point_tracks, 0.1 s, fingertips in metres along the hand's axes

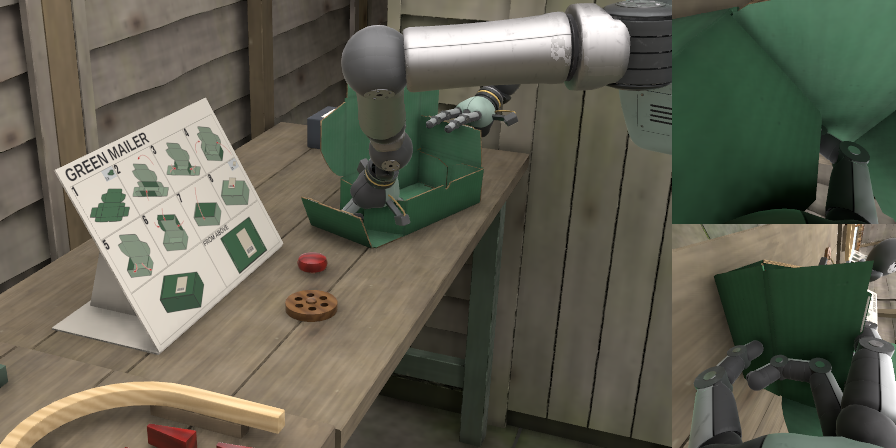R 240 -150 1919, -55 72 -41, -34 -65 -68, 0, tips 0 -34 144, 23 79 145, 0 -21 98, -23 80 145. L 53 -12 1795, -18 51 84, -85 35 -40, 0, tips 0 12 129, 23 -85 142, 0 -4 130, -23 -77 145. Base. Camera 702, 1 -92 -39
0: (477.8, 112.6, 1.969)
1: (450.9, 154.6, 1.926)
2: (448.5, 147.8, 1.912)
3 thumb: (0.000, -0.034, 0.144)
4 index: (0.023, 0.079, 0.145)
5 middle: (0.000, -0.021, 0.098)
6 ring: (-0.023, 0.080, 0.145)
10: (375.5, 183.6, 1.695)
11: (357.8, 218.8, 1.792)
12: (366.3, 215.3, 1.799)
13 thumb: (0.000, 0.012, 0.129)
14 index: (0.023, -0.085, 0.142)
15 middle: (0.000, -0.004, 0.130)
16 ring: (-0.023, -0.077, 0.145)
base: (0.000, 0.000, 0.000)

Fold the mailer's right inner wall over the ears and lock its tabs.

0: (476.3, 114.4, 1.971)
1: (449.9, 156.4, 1.927)
2: (447.3, 149.5, 1.914)
3 thumb: (0.000, -0.030, 0.143)
4 index: (0.023, 0.084, 0.142)
6 ring: (-0.023, 0.083, 0.143)
10: (376.6, 193.3, 1.697)
11: (357.8, 225.9, 1.796)
12: (366.6, 222.4, 1.803)
13 thumb: (0.000, 0.006, 0.125)
14 index: (0.023, -0.079, 0.145)
15 middle: (0.000, 0.006, 0.124)
